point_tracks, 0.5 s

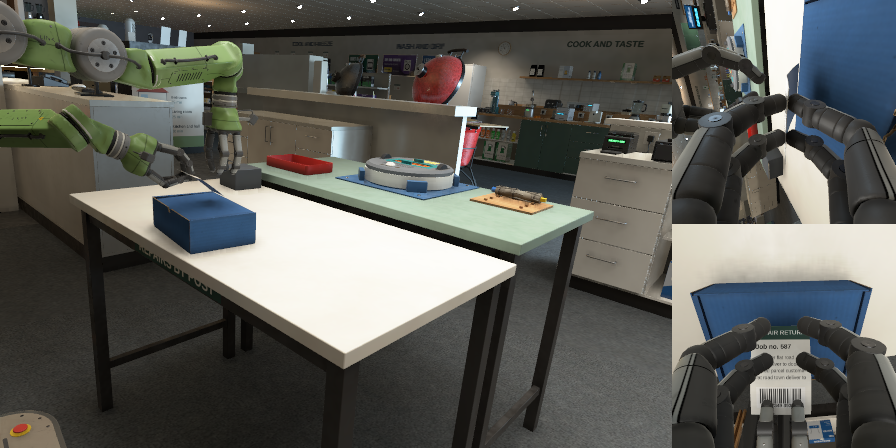R -285 -142 1185, -9 96 27, 62 26 -74, 22, tips 19 -19 146, 18 20 147, -18 19 146, -18 -19 146. L -361 -125 1132, 68 28 68, -38 92 0, 0, tips 19 9 145, 18 -5 144, -18 -5 145, -18 9 145. Base. Camera 389, 7 -96 -28
0: (222.9, 118.0, 1.153)
1: (217.9, 165.2, 1.201)
2: (225.4, 168.1, 1.170)
3: (0.019, -0.019, 0.146)
4: (0.018, 0.020, 0.147)
5: (-0.018, 0.019, 0.146)
6: (-0.018, -0.019, 0.146)
10: (136.0, 151.9, 1.051)
11: (182.7, 174.9, 1.132)
12: (185.9, 167.2, 1.132)
13: (0.019, 0.009, 0.145)
14: (0.018, -0.005, 0.144)
15: (-0.018, -0.005, 0.145)
16: (-0.018, 0.009, 0.145)
base: (0.000, 0.000, 0.000)

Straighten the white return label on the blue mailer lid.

0: (223.0, 118.0, 1.153)
1: (217.9, 165.2, 1.201)
2: (225.4, 168.2, 1.170)
5: (-0.018, 0.019, 0.147)
6: (-0.018, -0.018, 0.146)
10: (142.5, 153.2, 1.061)
11: (188.4, 175.7, 1.142)
12: (191.6, 168.1, 1.142)
13: (0.019, 0.007, 0.144)
14: (0.018, -0.002, 0.143)
15: (-0.018, -0.001, 0.143)
16: (-0.018, 0.005, 0.143)
